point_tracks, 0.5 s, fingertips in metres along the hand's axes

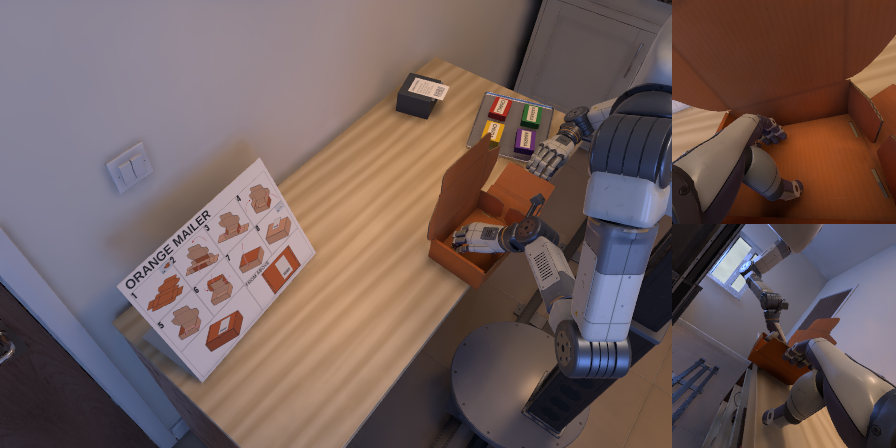R 570 -120 1429, -47 85 23, -47 -2 -88, 83, tips 15 -2 124, 21 96 126, 4 96 125, -13 97 121, -28 96 107. L 367 53 1339, 9 39 92, 91 34 -23, 68, tips 15 -5 124, 21 -88 125, 4 -89 125, -12 -95 121, -28 -90 109. Base. Camera 1103, 0 -62 -78
0: (566.3, 141.2, 1.401)
1: (543.4, 181.4, 1.475)
2: (538.8, 177.8, 1.384)
3 thumb: (0.015, -0.002, 0.124)
4 index: (0.021, 0.096, 0.126)
5 middle: (0.004, 0.096, 0.125)
6 ring: (-0.013, 0.097, 0.121)
7 little: (-0.028, 0.096, 0.107)
10: (485.0, 226.0, 1.229)
11: (493.4, 249.6, 1.329)
12: (460.2, 237.6, 1.349)
13 thumb: (0.015, -0.005, 0.124)
14 index: (0.021, -0.088, 0.125)
15 middle: (0.004, -0.089, 0.125)
16 ring: (-0.012, -0.095, 0.121)
17 little: (-0.028, -0.090, 0.109)
base: (0.000, 0.000, 0.000)

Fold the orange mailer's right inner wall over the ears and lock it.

0: (550.2, 148.5, 1.347)
1: (525.7, 191.3, 1.408)
2: (522.2, 184.1, 1.316)
4 index: (0.021, 0.095, 0.126)
6 ring: (-0.012, 0.097, 0.121)
7 little: (-0.028, 0.098, 0.106)
10: (481.3, 229.9, 1.239)
11: (492.5, 252.8, 1.336)
12: (459.4, 241.8, 1.360)
13 thumb: (0.015, -0.006, 0.124)
15 middle: (0.004, -0.087, 0.126)
16 ring: (-0.016, -0.097, 0.123)
